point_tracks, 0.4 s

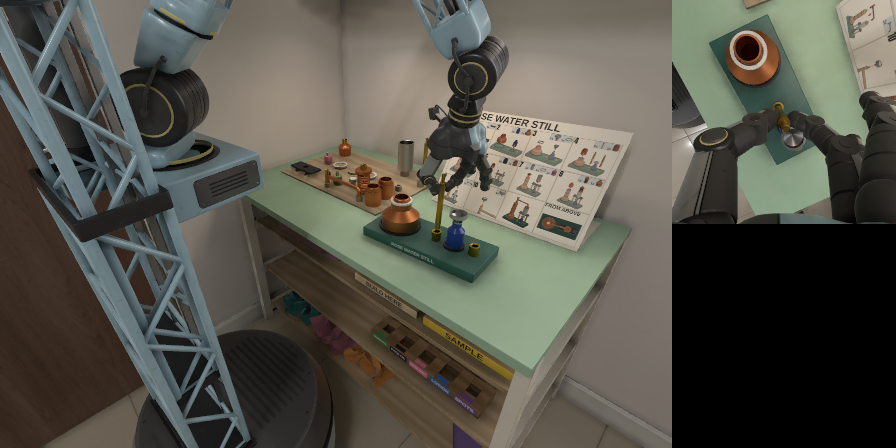R 249 -91 804, 3 63 78, 95 -26 18, 9, tips 0 -19 176, 30 96 176, 0 14 178, -30 94 177. Base. Camera 1285, -5 -85 -52
0: (454.7, 142.1, 0.711)
1: (436.6, 185.6, 0.801)
2: (447.7, 182.6, 0.807)
3: (0.000, -0.019, 0.176)
4: (0.030, 0.096, 0.176)
5: (0.000, 0.014, 0.178)
6: (-0.030, 0.094, 0.177)
base: (0.000, 0.000, 0.000)

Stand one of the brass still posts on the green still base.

0: (453.7, 147.5, 0.718)
1: (437.6, 189.5, 0.809)
2: (445.2, 187.4, 0.813)
3: (0.000, -0.013, 0.174)
4: (0.030, 0.095, 0.176)
5: (0.000, 0.005, 0.175)
